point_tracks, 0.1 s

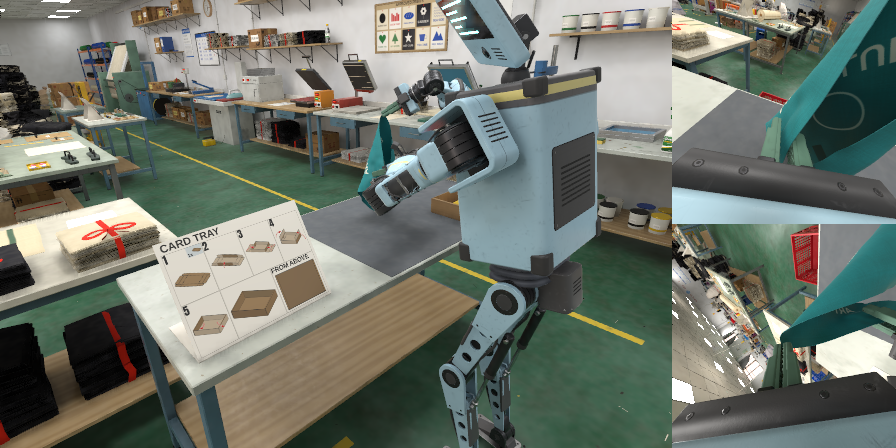R 190 -428 1569, -79 40 48, 41 91 -8, 1. L 160 -200 1599, -71 13 69, 63 -34 70, 10. Base. Camera 1474, -5 -92 -40
0: (411.4, 95.2, 1.512)
1: (383.1, 109.8, 1.570)
2: (385.4, 114.6, 1.568)
10: (400.6, 165.3, 1.516)
11: (377.7, 171.3, 1.610)
12: (373.5, 173.2, 1.588)
base: (0.000, 0.000, 0.000)

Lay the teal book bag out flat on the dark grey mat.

0: (411.5, 95.2, 1.512)
1: (383.2, 109.9, 1.570)
2: (385.4, 114.5, 1.568)
10: (398.6, 166.9, 1.506)
11: (376.7, 173.7, 1.602)
12: (372.2, 175.6, 1.582)
